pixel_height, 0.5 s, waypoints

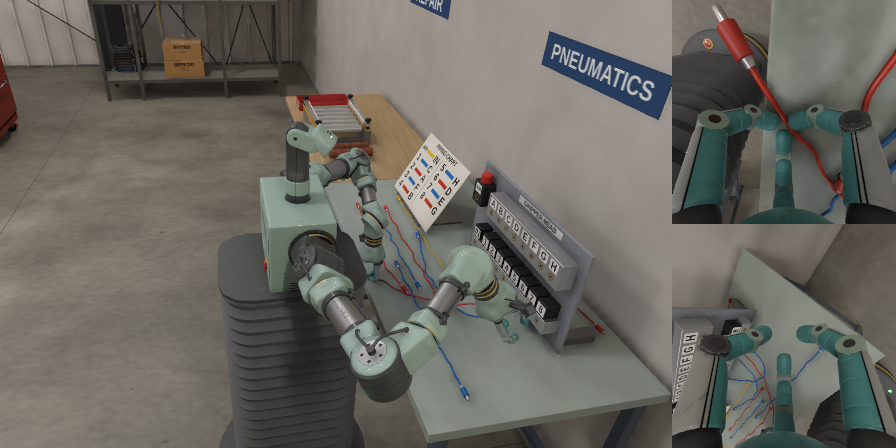R 430 784 860, 60 79 13, -77 62 -16, 32, tips 0 -24 147, 21 12 146, -21 12 147. L 161 1112 1451, 0 100 0, 64 0 77, 12, tips 0 14 133, 12 -7 133, -12 -7 133. Base. Camera 1112, 2 52 85, 100 -4 0

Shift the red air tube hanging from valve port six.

R513325328500500500499t500499500i500500500m500500500 L369273018500500500488t500491500i493504500m507505500
